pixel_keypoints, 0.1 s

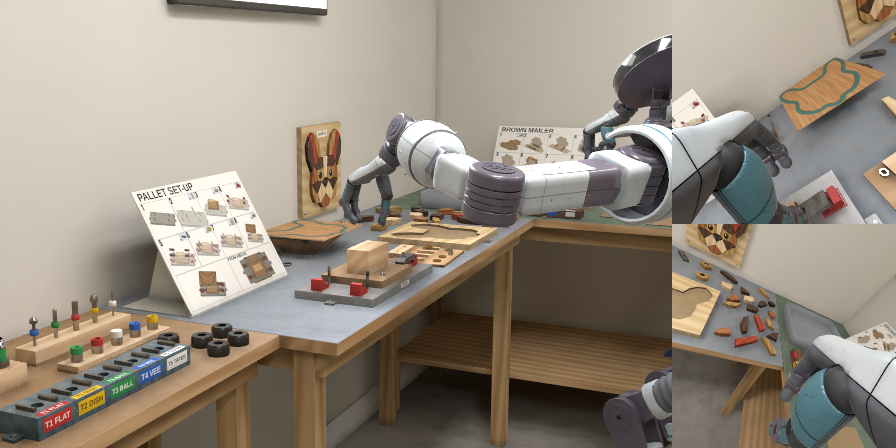R 820 -196 2850, 1 98 18, -63 -13 76, 14, tips 22 34 153, 23 82 155, 8 55 93. L 82 -17 2354, 0 98 18, 89 8 -44, 51, tips 22 -20 153, 34 -92 154, 9 -92 154. Base. Camera 555, -1 -98 -18

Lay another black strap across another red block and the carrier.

R761348500765406499753405501t500500500i500500500m500500499 L531420500542489501519487499t500496500i500500500m500500500 B500500500
